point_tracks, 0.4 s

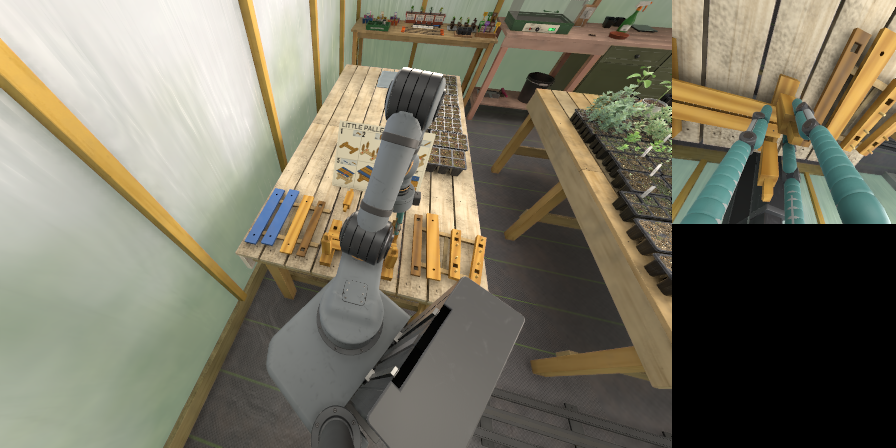R 220 10 870, 12 61 79, 68 -63 38, 38. Base. Camera 833, 0 -59 -81
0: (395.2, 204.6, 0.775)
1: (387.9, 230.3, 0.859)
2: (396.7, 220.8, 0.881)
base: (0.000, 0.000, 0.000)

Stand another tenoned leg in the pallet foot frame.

0: (395.5, 204.4, 0.775)
1: (386.7, 232.0, 0.854)
2: (398.4, 219.3, 0.884)
